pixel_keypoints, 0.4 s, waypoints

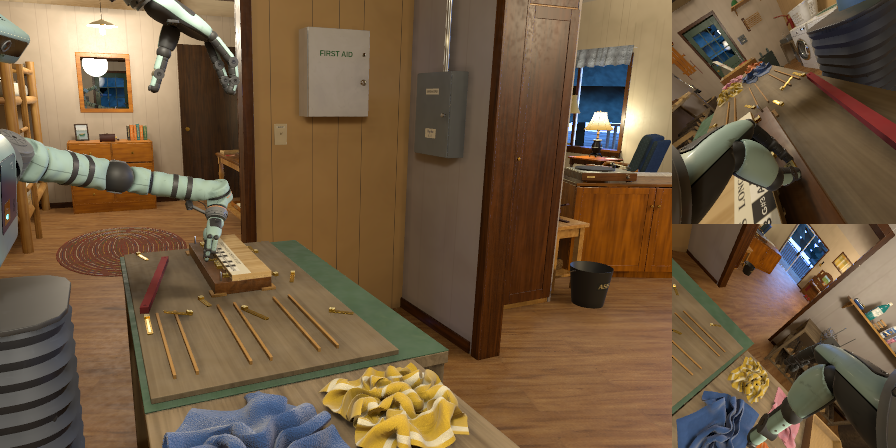R -194 -187 728, -1 97 23, 92 -8 39, 81, tips 13 -10 103, 18 89 104, 3 90 105. L -372 94 1544, -24 96 12, -37 -21 90, 2, tips 14 -28 105, 13 -49 106, 6 -37 56. Base. Camera 506, 1 -97 -23

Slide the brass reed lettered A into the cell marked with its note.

R353153499318292499394294499 L386487505377546502377548508t500493498i501507498m500500501 B500500500
